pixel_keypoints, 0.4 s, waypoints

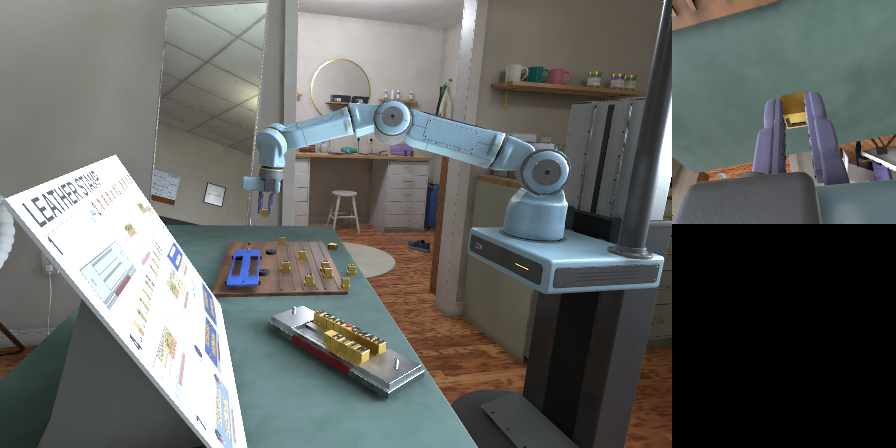R -195 -40 1202, -13 97 20, -98 -9 -18, 15. Base. Camera 312, 4 -98 -21

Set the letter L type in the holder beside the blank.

R435415500434478498428477501 B500550500
